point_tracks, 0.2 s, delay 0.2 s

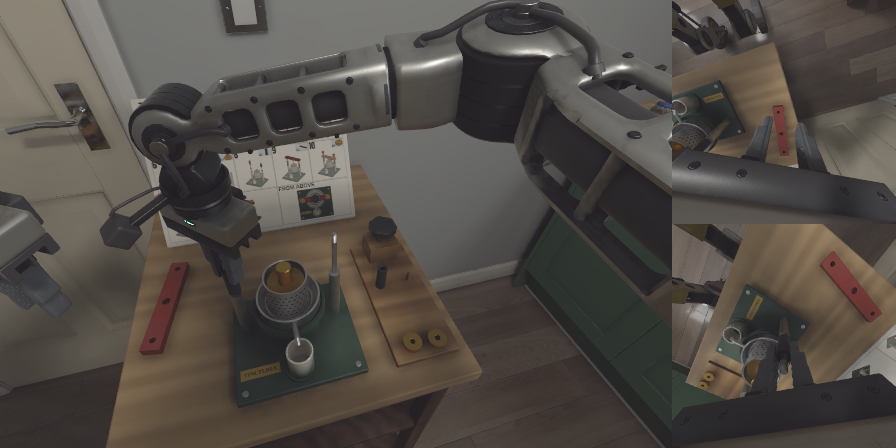R -147 62 442, 0 73 68, -87 -33 36, 17. L -319 82 352, 0 73 68, -97 -17 19, 30. Base. Camera 1317, 0 -73 -68
0: (202.1, 199.9, 0.360)
1: (237.2, 274.4, 0.435)
2: (216.9, 263.9, 0.448)
10: (-48.9, 215.7, 0.271)
11: (21.9, 293.8, 0.357)
12: (58.8, 304.0, 0.348)
base: (0.000, 0.000, 0.000)

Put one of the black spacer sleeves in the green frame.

0: (203.3, 203.3, 0.363)
1: (235.7, 275.5, 0.439)
2: (219.6, 267.1, 0.450)
10: (-49.2, 215.9, 0.271)
11: (21.9, 293.8, 0.357)
12: (58.8, 304.0, 0.348)
